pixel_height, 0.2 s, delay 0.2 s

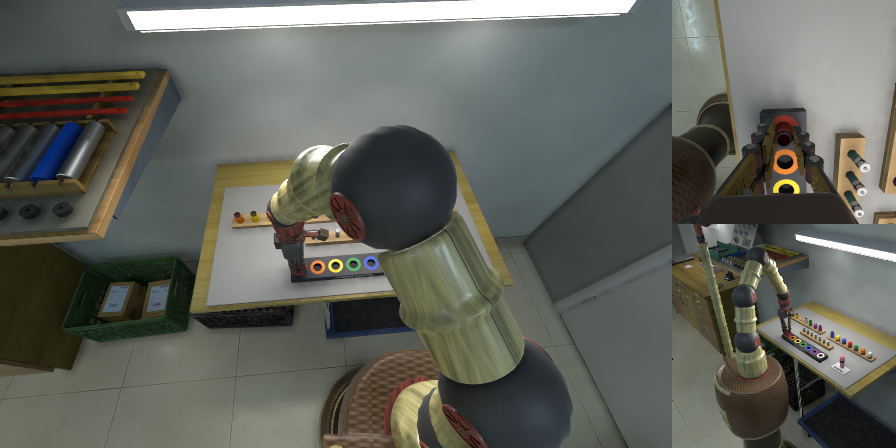R -110 796 381, 0 100 0, -9 0 100, 22. Camera 860, 0 83 55, 100 0 0

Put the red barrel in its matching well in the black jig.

R298264058500500500478
